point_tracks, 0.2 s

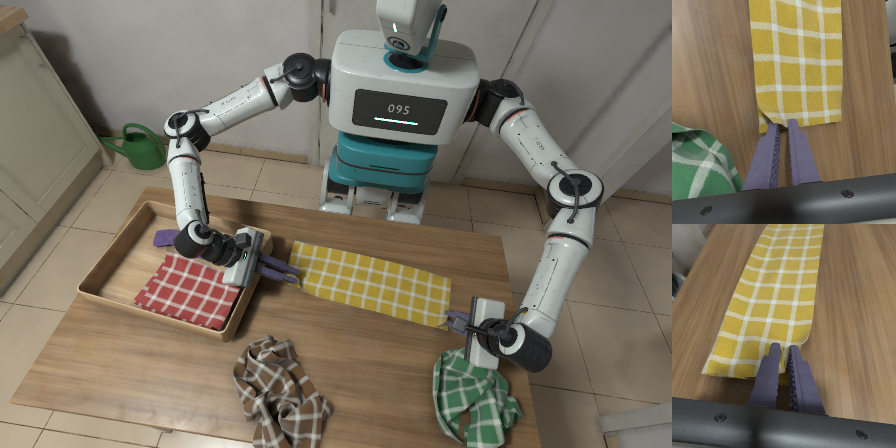R -110 129 854, 69 38 61, -17 91 -37, 12. L 276 227 817, -14 9 99, 18 -98 11, 12. Base. Camera 800, 6 -59 -80
0: (250.6, 259.7, 0.781)
1: (292.4, 268.5, 0.860)
2: (289.6, 280.7, 0.848)
10: (477.5, 328.5, 0.699)
11: (450.9, 310.9, 0.819)
12: (449.0, 324.4, 0.815)
base: (0.000, 0.000, 0.000)

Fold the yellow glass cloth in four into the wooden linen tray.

0: (250.7, 259.7, 0.780)
1: (292.5, 268.3, 0.860)
2: (289.6, 280.9, 0.848)
10: (477.3, 328.4, 0.699)
11: (450.8, 310.9, 0.819)
12: (449.0, 324.3, 0.815)
